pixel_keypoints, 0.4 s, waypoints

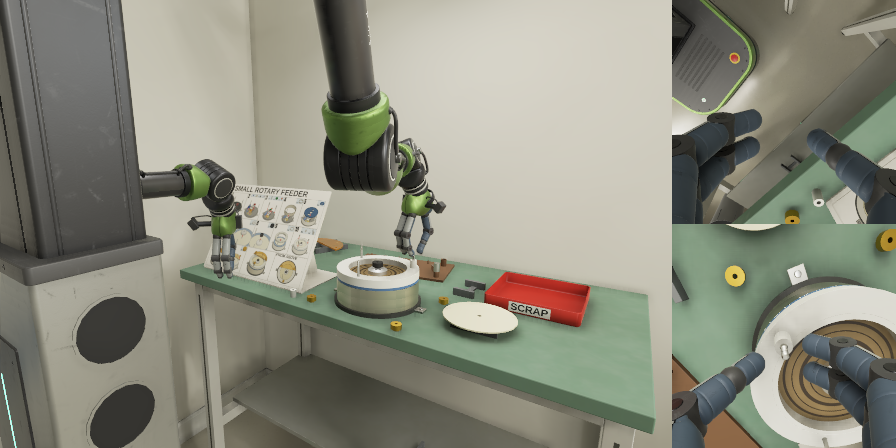R 197 62 1010, -5 99 16, -78 6 -62, 28, tips 0 -23 145, 12 22 146, -12 21 146. L -268 110 989, 1 98 20, 0 -20 98, 34, tips 0 26 145, 12 -25 147, -12 -25 147. Base. Camera 409, -1 -98 -20

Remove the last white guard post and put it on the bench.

R580481506584550509569553504t500501500i500500500m500501500 L388494501395559504388571497t500501500i500500500m500500500 B500500500
